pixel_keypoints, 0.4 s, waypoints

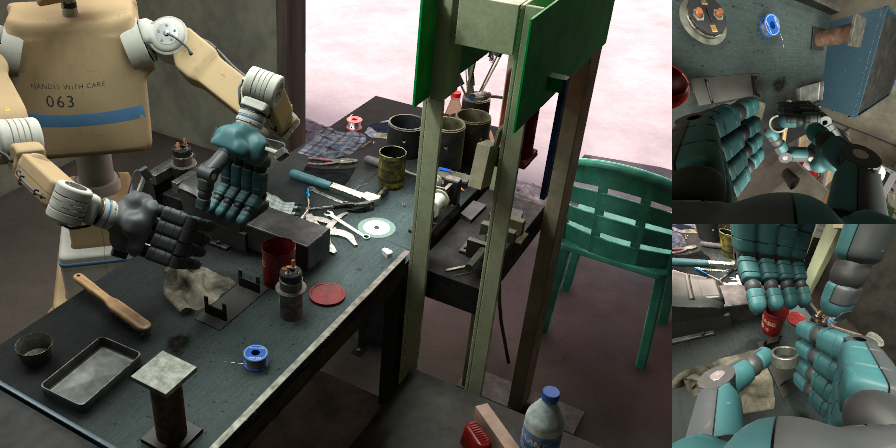R -303 34 1664, 80 28 53, 47 25 -85, 30, tips 0 -29 179, 43 27 183, 14 27 183, -14 27 183, -43 27 183. L -248 -40 1648, -36 93 -2, -40 -17 -90, 66, tips 0 47 181, 43 -45 183, 14 -45 183, -14 -45 183, -43 -45 183. Camera 1094, 2 -85 -53

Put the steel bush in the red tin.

R304499500354519496359525504t500520493i500490497m500490497r500489496l500490497 L396392503359463517391479499t500500500i500500499m500500499r500500499l500500499
